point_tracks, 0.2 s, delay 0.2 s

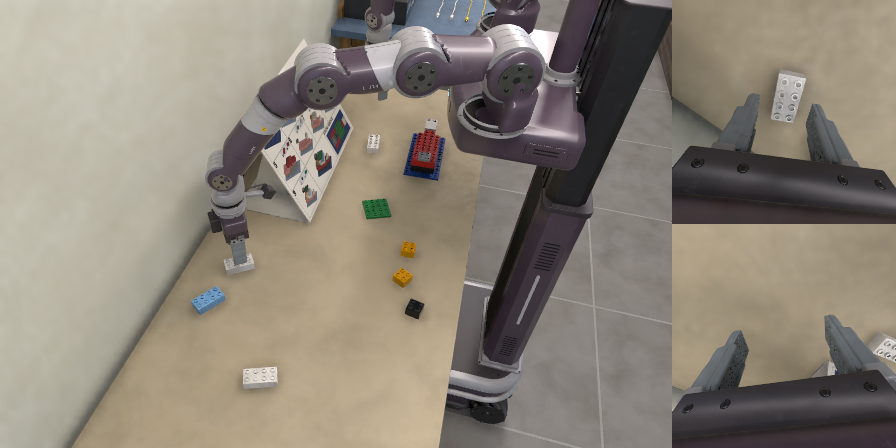R 118 -413 1648, -1 71 71, 46 63 -62, 85. L -220 55 1205, -1 70 71, 35 67 -66, 53. Base. Camera 954, 2 -71 -71
0: (376.2, 50.5, 1.563)
1: (365.1, 79.1, 1.681)
2: (382.5, 95.6, 1.615)
10: (229.1, 208.6, 1.120)
11: (239.7, 259.4, 1.181)
12: (232.2, 236.3, 1.229)
base: (0.000, 0.000, 0.000)

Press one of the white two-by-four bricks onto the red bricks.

0: (375.9, 50.6, 1.563)
1: (364.8, 79.2, 1.681)
2: (382.2, 95.7, 1.616)
10: (230.8, 221.9, 1.141)
11: (240.9, 271.2, 1.201)
12: (234.0, 247.9, 1.250)
